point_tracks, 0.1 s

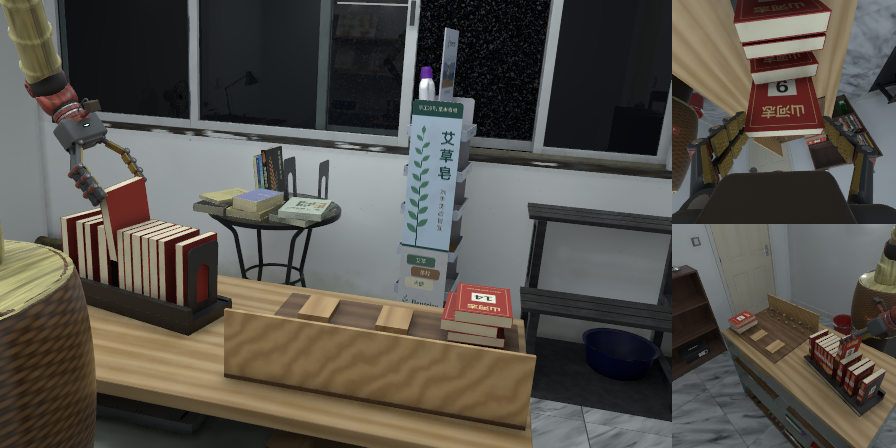R -468 -76 1352, 57 82 4, 46 -36 81, 112. Base. Camera 588, 5 -96 -27
0: (88.0, 142.2, 1.347)
1: (96.6, 197.9, 1.299)
2: (141.8, 178.7, 1.406)
base: (0.000, 0.000, 0.000)

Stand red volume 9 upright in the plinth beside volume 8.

0: (88.8, 162.0, 1.359)
1: (99.3, 217.2, 1.315)
2: (140.7, 198.0, 1.415)
